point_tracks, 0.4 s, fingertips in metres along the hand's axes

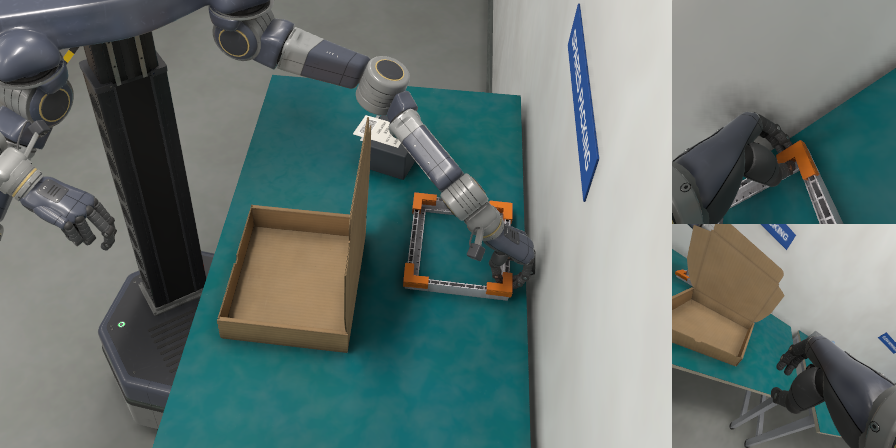R -408 25 1361, 25 72 65, 91 6 -41, 27, tips 15 26 124, 23 67 125, 6 68 125, -10 40 66, -21 39 60. L 350 113 1621, 0 68 73, -99 -10 9, 14, tips 14 -31 124, 23 -60 126, 6 -60 126, -10 -42 56, -22 -42 51. Base. Camera 1295, 0 -68 -73
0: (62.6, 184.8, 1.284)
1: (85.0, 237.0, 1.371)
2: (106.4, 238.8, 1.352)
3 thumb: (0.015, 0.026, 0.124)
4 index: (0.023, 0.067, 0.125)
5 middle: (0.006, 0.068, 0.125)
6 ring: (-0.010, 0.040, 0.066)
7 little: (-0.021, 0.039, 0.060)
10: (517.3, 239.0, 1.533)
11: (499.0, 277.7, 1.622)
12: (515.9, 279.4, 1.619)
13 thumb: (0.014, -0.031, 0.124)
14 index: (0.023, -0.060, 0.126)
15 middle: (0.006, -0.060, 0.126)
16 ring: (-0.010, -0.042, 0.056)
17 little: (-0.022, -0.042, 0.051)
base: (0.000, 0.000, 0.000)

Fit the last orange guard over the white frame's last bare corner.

0: (62.7, 184.6, 1.284)
1: (85.0, 236.8, 1.371)
2: (106.4, 238.6, 1.352)
10: (516.7, 240.8, 1.537)
11: (501.9, 279.6, 1.626)
12: (511.9, 280.6, 1.624)
13 thumb: (0.015, -0.042, 0.121)
14 index: (0.023, -0.054, 0.124)
15 middle: (0.006, -0.055, 0.124)
16 ring: (-0.011, -0.042, 0.057)
17 little: (-0.021, -0.041, 0.051)
